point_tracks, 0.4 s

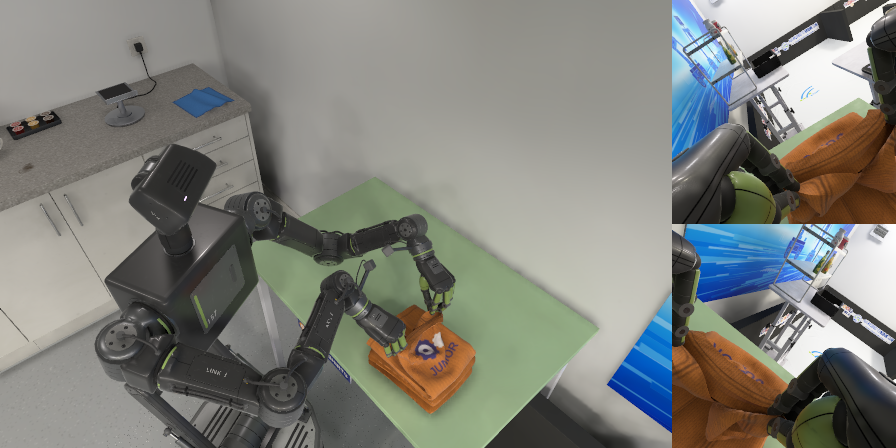R 153 296 1169, 31 70 65, 76 22 -60, 0, tips 16 38 124, 21 50 126, 4 48 124, -13 47 122, -27 49 109. L 256 224 1241, 3 89 45, -57 -35 74, 0, tips 16 -41 124, 21 -52 126, 3 -51 124, -13 -47 122, -28 -49 109. Base. Camera 1986, -4 -73 -68
0: (384.5, 314.2, 1.092)
1: (392.7, 340.1, 1.175)
2: (399.5, 343.1, 1.163)
3: (0.016, 0.038, 0.124)
4: (0.021, 0.050, 0.126)
5: (0.004, 0.048, 0.124)
6: (-0.013, 0.047, 0.122)
7: (-0.027, 0.049, 0.109)
10: (434.2, 268.9, 1.187)
11: (428.7, 305.6, 1.248)
12: (434.2, 309.2, 1.233)
13: (0.016, -0.041, 0.124)
14: (0.021, -0.052, 0.126)
15: (0.003, -0.051, 0.124)
16: (-0.013, -0.047, 0.122)
17: (-0.028, -0.049, 0.109)
base: (0.000, 0.000, 0.000)

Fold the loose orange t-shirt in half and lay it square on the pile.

0: (380.4, 315.6, 1.108)
1: (388.8, 341.0, 1.192)
2: (395.4, 344.0, 1.180)
3: (0.021, 0.079, 0.101)
4: (0.018, 0.024, 0.112)
5: (0.005, 0.038, 0.118)
6: (-0.013, 0.048, 0.122)
10: (429.8, 270.6, 1.204)
11: (424.5, 306.7, 1.265)
12: (429.9, 310.3, 1.250)
13: (0.021, -0.080, 0.100)
14: (0.019, -0.026, 0.113)
15: (0.005, -0.041, 0.119)
